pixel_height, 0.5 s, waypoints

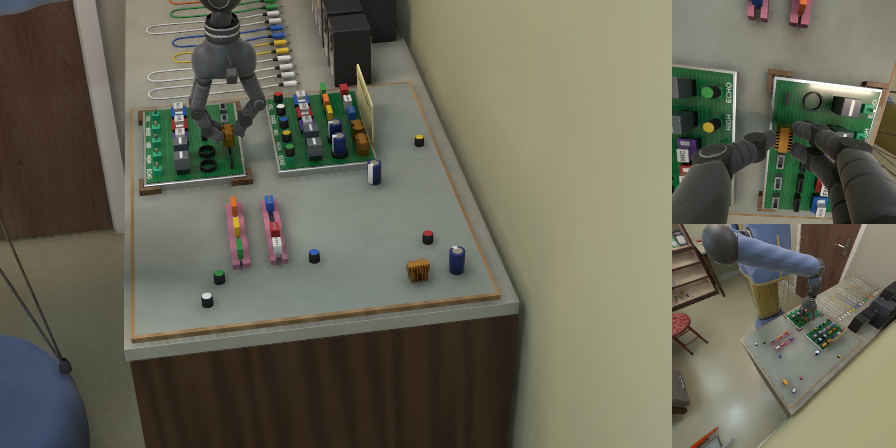R -222 1034 1716, -4 100 0, -98 -4 -20, 17, tips 0 -20 177, 15 20 178, -15 18 178. Base. Camera 1112, -2 59 81, 100 3 0

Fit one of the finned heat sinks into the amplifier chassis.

R227133064500500500485t500513495i500491497m500489496 B500500500
